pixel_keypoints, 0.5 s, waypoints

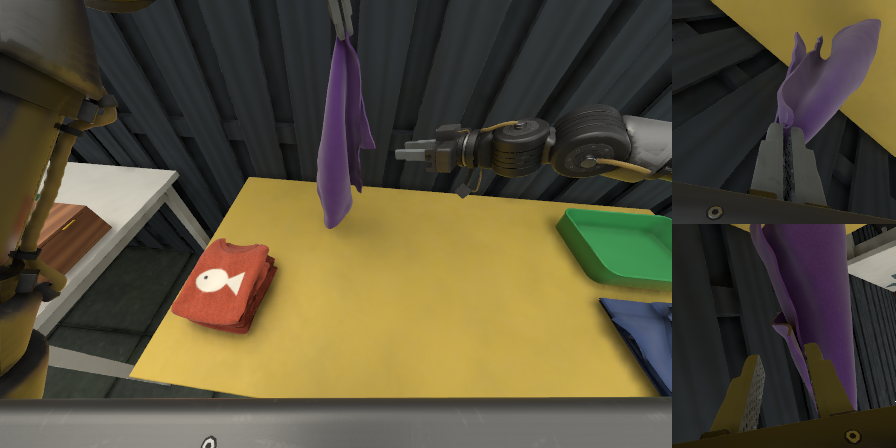R 162 -171 521, -70 -21 69, -65 58 -49, 34. L 14 -345 394, 27 34 90, -91 38 13, 4. Base. Camera 1419, 0 -65 -76

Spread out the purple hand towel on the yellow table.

R605374566558370542548384540 L484098500502211499512203501 B500500500
